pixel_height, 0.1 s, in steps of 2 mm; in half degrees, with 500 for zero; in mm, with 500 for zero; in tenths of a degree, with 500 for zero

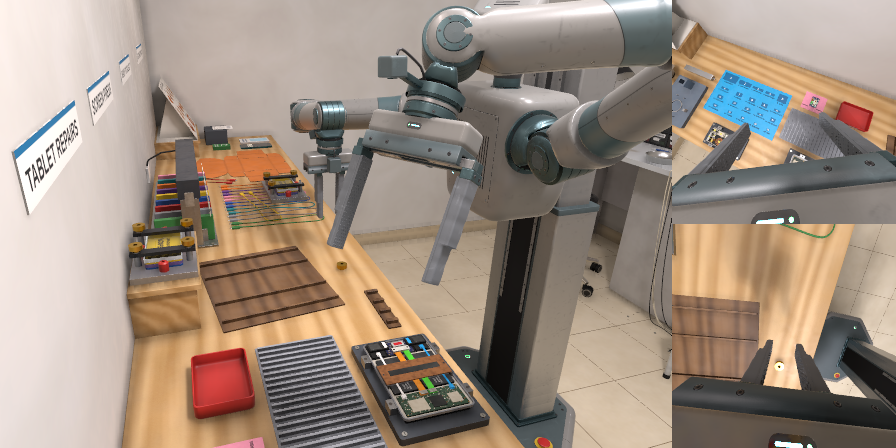R -15 486 1246, -1 100 1, 94 0 35, 42. L 56 258 524, -32 88 -36, -75 0 66, 128. Base. Camera 1361, 0 39 92, 100 -1 0

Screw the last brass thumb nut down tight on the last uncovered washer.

R334216436500474499500 L381253551 B500500500
